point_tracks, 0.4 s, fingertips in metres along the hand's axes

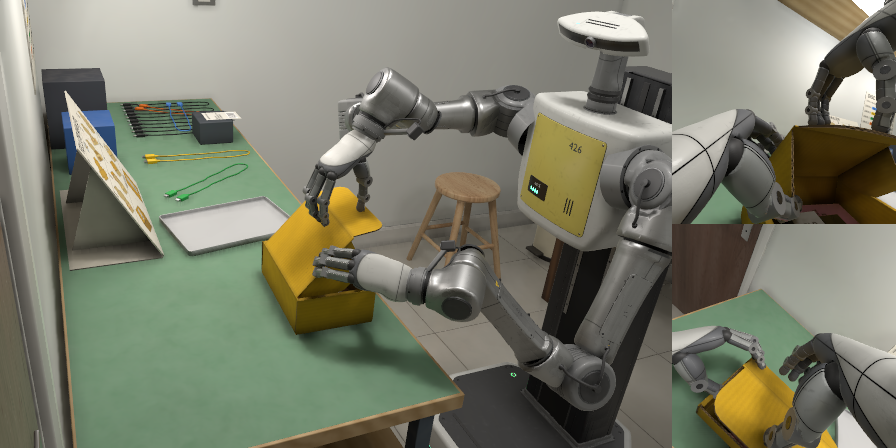R 12 -24 1186, -1 88 48, -85 24 -47, 70, tips 12 7 134, 25 93 136, 7 94 135, -11 94 131. L 6 79 1168, -61 7 79, 75 35 56, 57, tips 13 -16 133, 26 -86 135, 7 -90 135, -11 -93 131. Base. Camera 1510, 7 -89 -44
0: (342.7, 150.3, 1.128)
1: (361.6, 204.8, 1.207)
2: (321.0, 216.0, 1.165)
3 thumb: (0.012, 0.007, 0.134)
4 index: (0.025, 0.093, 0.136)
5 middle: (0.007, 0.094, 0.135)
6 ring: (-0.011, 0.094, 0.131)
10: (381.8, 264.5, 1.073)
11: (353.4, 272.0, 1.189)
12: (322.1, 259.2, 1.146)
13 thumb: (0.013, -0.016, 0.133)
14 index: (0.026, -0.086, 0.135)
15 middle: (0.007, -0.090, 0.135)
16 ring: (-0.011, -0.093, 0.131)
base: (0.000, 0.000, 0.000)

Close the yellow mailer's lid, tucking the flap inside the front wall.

0: (342.5, 158.0, 1.135)
1: (361.3, 211.6, 1.213)
2: (320.8, 223.0, 1.171)
3 thumb: (0.012, 0.008, 0.134)
4 index: (0.025, 0.094, 0.136)
10: (381.0, 265.1, 1.073)
11: (350.4, 271.5, 1.185)
12: (324.9, 261.5, 1.151)
13 thumb: (0.007, -0.032, 0.131)
14 index: (0.025, -0.077, 0.134)
15 middle: (0.007, -0.080, 0.134)
16 ring: (-0.011, -0.088, 0.131)
